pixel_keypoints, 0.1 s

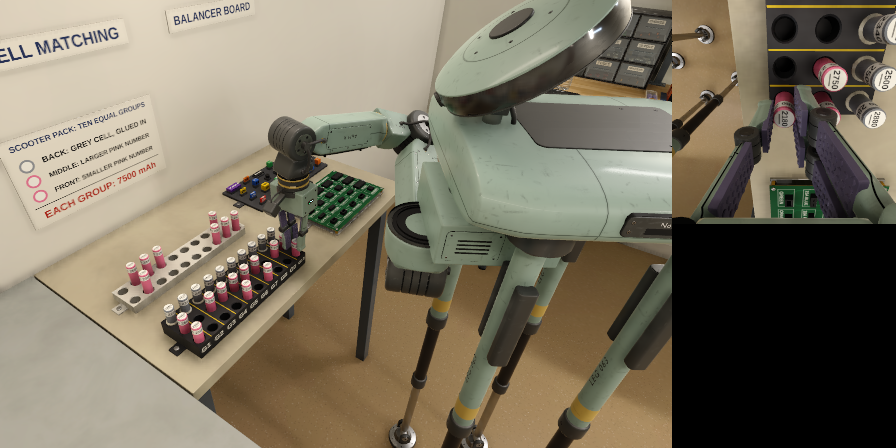R -90 37 942, -3 80 60, -84 -35 42, 17. Base. Camera 668, 4 -80 -60

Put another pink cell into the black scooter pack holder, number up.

R457456501469530497449518504 B500500500
